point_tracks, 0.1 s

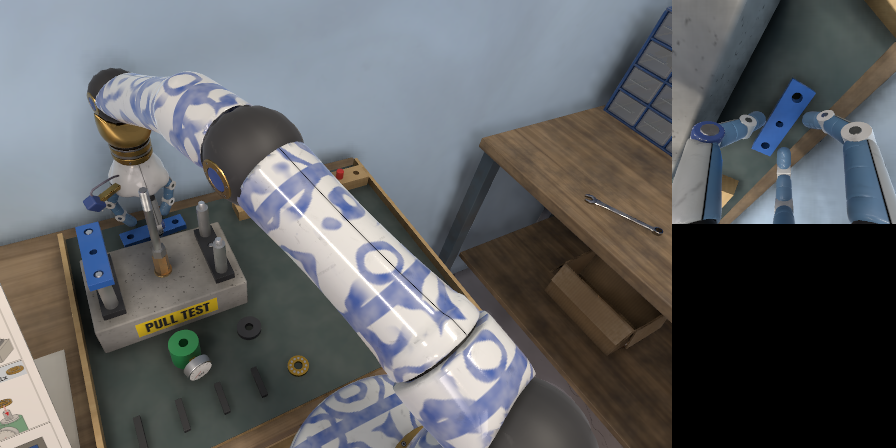R -331 -7 825, -11 68 72, -55 -65 53, 50, tips 0 -33 147, 28 16 146, -29 16 146. Base. Camera 1453, 11 -68 -73
0: (135.9, 167.4, 0.738)
1: (156.5, 231.9, 0.807)
2: (143.2, 206.9, 0.844)
3: (0.000, -0.033, 0.147)
4: (0.028, 0.016, 0.146)
5: (-0.029, 0.016, 0.146)
base: (0.000, 0.000, 0.000)

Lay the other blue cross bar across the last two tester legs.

0: (137.6, 174.2, 0.749)
1: (157.7, 237.3, 0.817)
2: (144.6, 212.3, 0.854)
4: (0.028, 0.017, 0.146)
